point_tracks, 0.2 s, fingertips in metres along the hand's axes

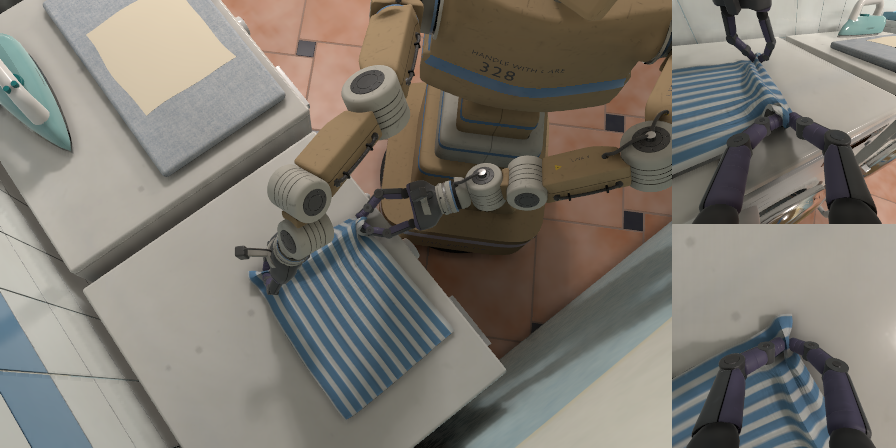R -129 93 1140, -35 34 87, -4 -94 35, 0, tips 0 -6 144, 0 11 145. L 55 -7 1170, -93 25 28, -20 -96 22, 0, tips 0 11 146, 0 -6 147. Camera 1993, -2 -27 -96
0: (284.0, 253.6, 1.035)
1: (266.3, 277.8, 1.136)
2: (266.3, 267.4, 1.143)
3 thumb: (0.000, -0.006, 0.144)
4 index: (0.000, 0.011, 0.145)
10: (424.2, 203.0, 1.136)
11: (362.8, 214.5, 1.172)
12: (365.0, 224.5, 1.167)
13 thumb: (0.000, 0.011, 0.146)
14 index: (0.000, -0.006, 0.147)

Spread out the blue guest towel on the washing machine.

0: (283.2, 253.7, 1.035)
1: (265.3, 277.7, 1.137)
2: (265.3, 267.4, 1.144)
3 thumb: (0.000, 0.008, 0.136)
4 index: (0.000, -0.015, 0.131)
10: (425.6, 202.2, 1.137)
11: (364.3, 213.3, 1.174)
12: (366.4, 223.2, 1.169)
13 thumb: (0.000, -0.008, 0.136)
14 index: (0.000, 0.022, 0.129)
